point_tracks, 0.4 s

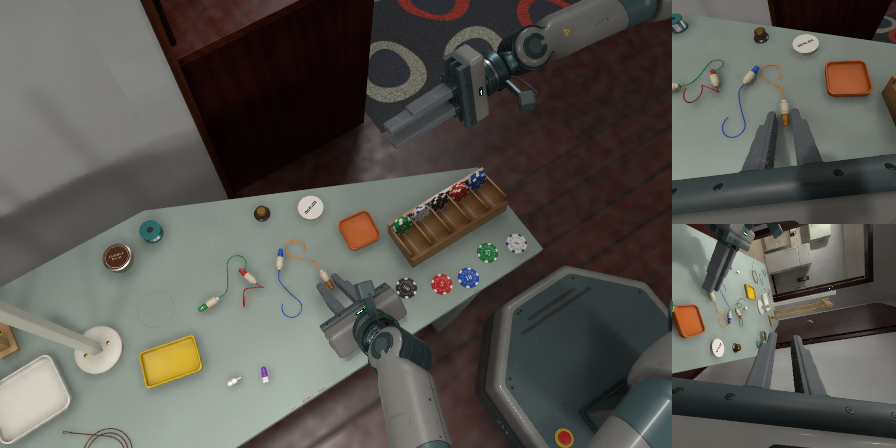R 96 -148 909, -84 54 -8, -28 -56 -78, 22. L -10 113 1018, -39 -29 88, 83 -52 20, 21. Camera 1007, 0 -36 -93
0: (455.0, 93.5, 0.919)
1: (396.9, 140.7, 0.926)
2: (391.8, 123.1, 0.893)
10: (357.3, 313.4, 0.913)
11: (338.8, 279.0, 1.022)
12: (320.1, 291.2, 1.014)

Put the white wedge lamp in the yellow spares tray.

0: (455.0, 93.5, 0.919)
1: (397.0, 140.7, 0.926)
2: (391.8, 123.1, 0.893)
10: (358.2, 313.7, 0.905)
11: (339.2, 279.3, 1.014)
12: (320.5, 291.7, 1.006)
